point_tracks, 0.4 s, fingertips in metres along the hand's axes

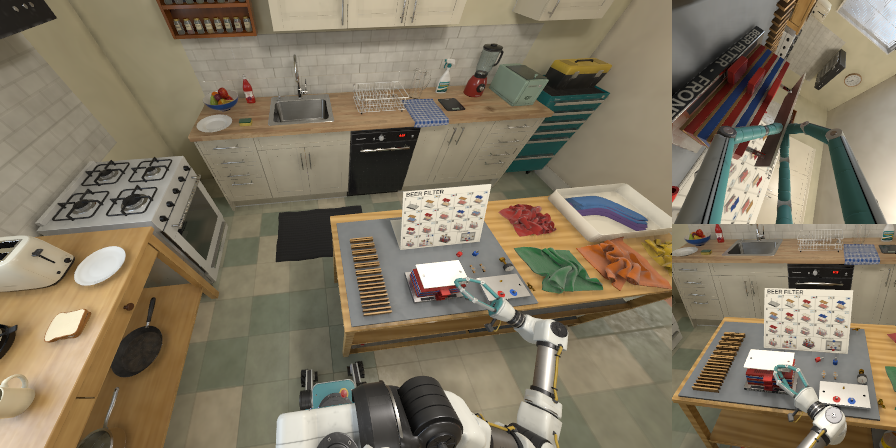R 483 233 893, -79 -52 32, 4 -57 -82, 0, tips 0 -8 199, 4 4 199, -4 3 199. Base. Camera 996, -1 -61 -79
0: (486.6, 300.4, 0.854)
1: (454.9, 282.4, 0.901)
2: (457.4, 280.6, 0.885)
3 thumb: (0.000, -0.008, 0.199)
4 index: (0.004, 0.004, 0.199)
5 middle: (-0.004, 0.003, 0.199)
base: (0.000, 0.000, 0.000)

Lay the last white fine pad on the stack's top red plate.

0: (486.1, 300.3, 0.857)
1: (454.2, 282.7, 0.907)
2: (457.5, 280.2, 0.884)
3 thumb: (0.000, 0.005, 0.194)
4 index: (-0.012, -0.006, 0.192)
5 middle: (0.010, -0.009, 0.191)
